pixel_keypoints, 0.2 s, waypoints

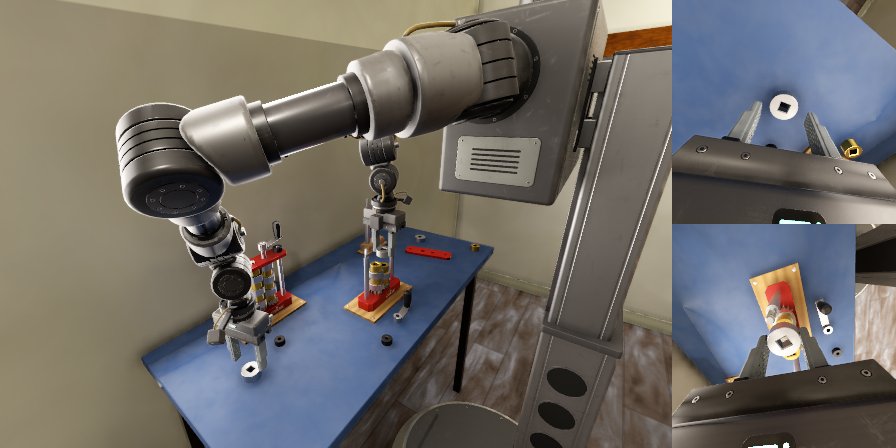R 138 73 887, 5 93 36, 72 22 -66, 42. L -189 292 667, 5 93 36, -91 -11 40, 61. Base. Camera 553, -5 -93 -37

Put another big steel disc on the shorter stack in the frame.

R547481504539537500553544507 L405637506 B500500500
